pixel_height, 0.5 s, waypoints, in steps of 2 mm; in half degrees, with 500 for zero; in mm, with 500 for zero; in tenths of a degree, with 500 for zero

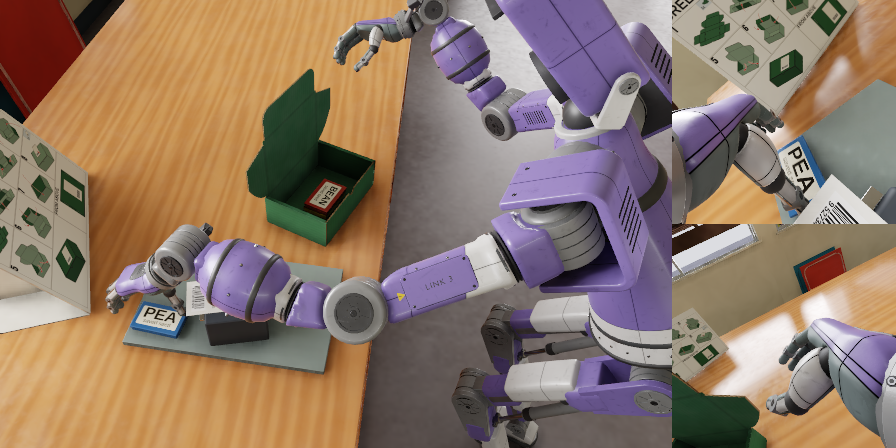R 43 768 1240, -56 58 -59, -72 1 69, 46, tips 15 16 125, 21 78 125, 4 77 126, -12 78 122. L -325 929 659, 0 100 0, 97 0 -23, 96, tips 15 13 123, 21 -104 125, 4 -106 125, -12 -107 121. Base. Camera 1737, 1 73 68, 100 -2 0

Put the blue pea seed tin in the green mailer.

R348059484500500500499t500500500i500500500m500500500 L158314388t500500500i500497499m500500500
